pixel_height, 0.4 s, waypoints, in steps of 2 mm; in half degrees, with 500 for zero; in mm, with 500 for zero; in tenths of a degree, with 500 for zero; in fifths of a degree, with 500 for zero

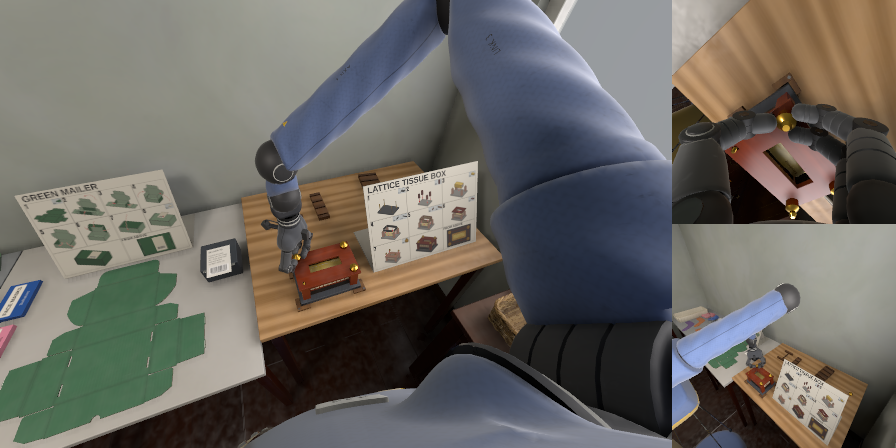R -123 661 442, 0 100 -1, 32 1 95, 15, tips 0 -20 158, 15 18 160, -15 16 160. Base. Head -19 48. Camera 1588, 0 75 67, 100 0 0

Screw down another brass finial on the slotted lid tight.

R295258463501590500485t500504498i500496498m500497498 B500500500
